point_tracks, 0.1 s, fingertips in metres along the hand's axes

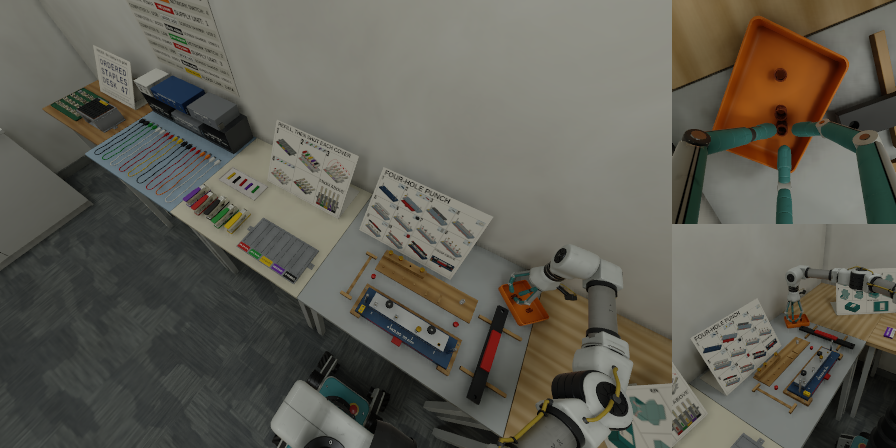R 667 259 1013, 1 53 85, -99 9 -5, 20, tips 0 -16 200, 15 8 200, -14 8 200. Base. Camera 1043, -1 -53 -85
0: (535.7, 281.6, 0.912)
1: (521.1, 292.6, 1.014)
2: (510.7, 293.7, 1.012)
3 thumb: (0.000, -0.016, 0.200)
4 index: (0.015, 0.008, 0.200)
5 middle: (-0.014, 0.008, 0.200)
base: (0.000, 0.000, 0.000)

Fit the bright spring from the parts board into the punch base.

0: (530.7, 279.1, 0.883)
1: (517.9, 290.7, 0.985)
2: (503.6, 291.8, 0.983)
3 thumb: (0.000, -0.023, 0.200)
4 index: (0.020, 0.011, 0.200)
5 middle: (-0.019, 0.012, 0.200)
